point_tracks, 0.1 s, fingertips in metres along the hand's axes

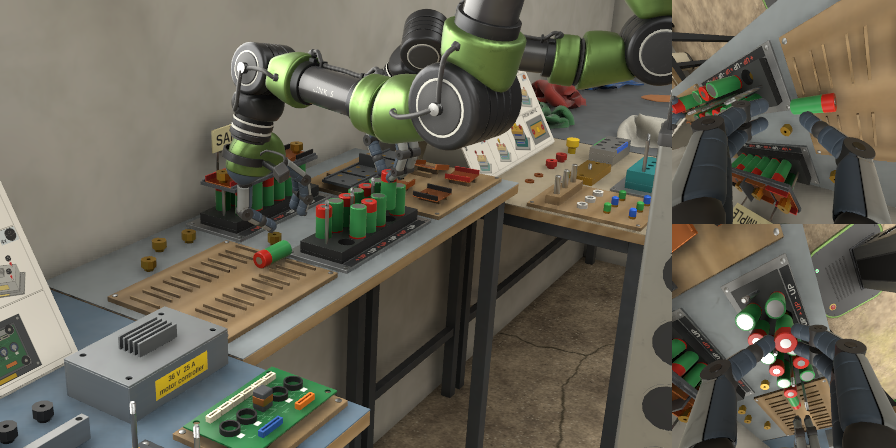R 88 -91 1603, -2 94 35, 62 29 -73, 17, tips 0 -17 144, 12 16 146, -12 17 147. L -80 -16 1468, 33 72 61, -80 56 -23, 34, tips 0 26 146, 12 -25 147, -12 -25 146. Base. Camera 1463, 2 -93 -37
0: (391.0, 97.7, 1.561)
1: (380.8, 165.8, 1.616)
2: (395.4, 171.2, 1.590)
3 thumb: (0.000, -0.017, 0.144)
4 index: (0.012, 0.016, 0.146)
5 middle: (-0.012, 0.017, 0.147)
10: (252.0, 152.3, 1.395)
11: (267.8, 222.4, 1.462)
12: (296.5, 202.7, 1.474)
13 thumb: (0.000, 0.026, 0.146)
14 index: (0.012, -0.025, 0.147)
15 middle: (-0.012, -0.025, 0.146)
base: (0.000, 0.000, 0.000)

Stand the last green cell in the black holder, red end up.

0: (391.0, 97.5, 1.561)
1: (383.7, 166.7, 1.611)
2: (392.5, 170.0, 1.595)
3 thumb: (0.000, -0.006, 0.140)
4 index: (0.012, 0.007, 0.143)
5 middle: (-0.012, 0.006, 0.143)
10: (252.9, 149.1, 1.405)
11: (262.4, 221.3, 1.468)
12: (295.7, 208.8, 1.470)
13 thumb: (0.000, 0.026, 0.145)
15 middle: (-0.012, -0.024, 0.146)
